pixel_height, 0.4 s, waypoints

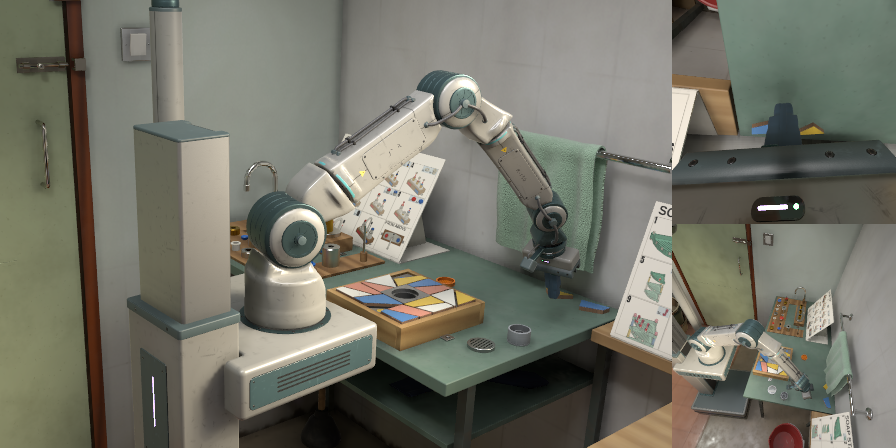R 502 647 1642, 25 92 31, -79 1 62, 0. Base. Camera 717, 1 29 96, 100 -3 0

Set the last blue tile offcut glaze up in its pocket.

R587296047513483491500 B500500500
